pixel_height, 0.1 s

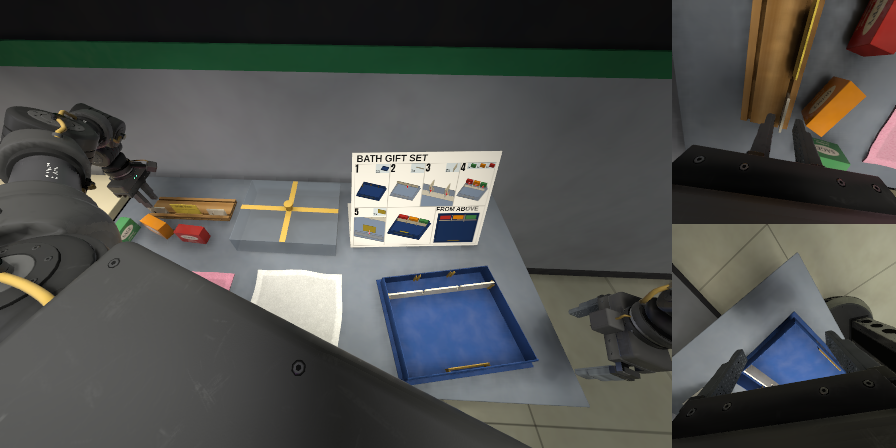R 488 518 87, 0 100 0, -42 0 -91, 110. L -625 601 531, 0 100 0, -3 0 -100, 26. Base. Head 25 54. Camera 683, 0 81 58, 100 0 0

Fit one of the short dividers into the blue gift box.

R581340165 L150200081500500500500 B500500500
